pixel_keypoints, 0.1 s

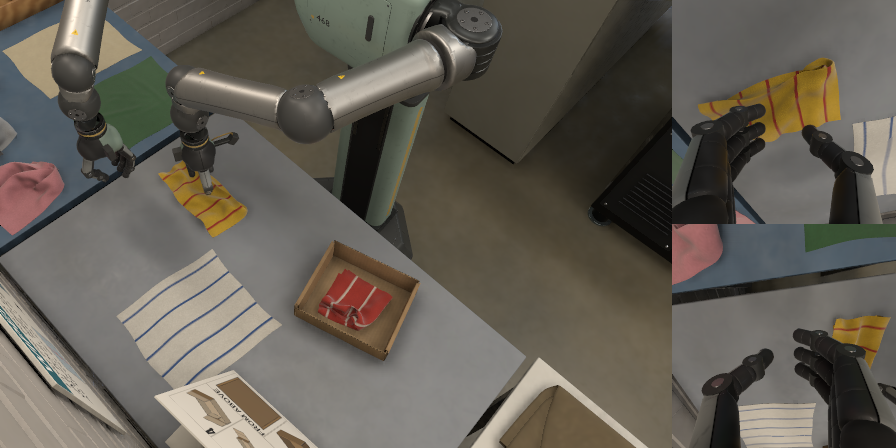R -522 -124 1274, -8 50 86, 72 -57 40, 23, tips 0 -21 145, 23 19 147, 0 19 146, -23 19 147. L -319 -108 1320, -8 50 86, 37 82 -45, 42, tips 0 30 145, 23 -30 147, 0 -29 147, -23 -29 147. Base. Camera 1202, 8 -50 -86

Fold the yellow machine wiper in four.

R262371500270426501284413499t500500500i500500500m500500500r500500500 L360385506372447504362415505t500502500i500498500m500498500r500498500 B500500500
